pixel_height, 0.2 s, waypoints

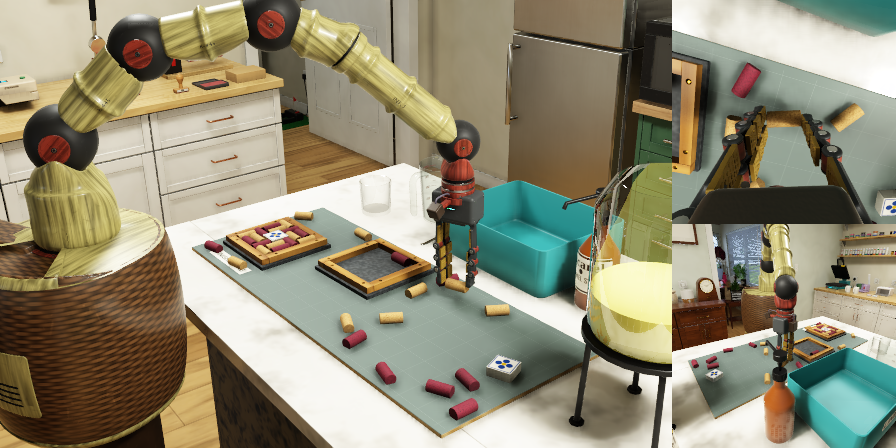R 208 764 1477, 0 100 0, 80 -1 -60, 44. Base. Camera 832, -2 40 92, 100 5 0

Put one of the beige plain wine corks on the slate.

R451263085500500500496 B500499500
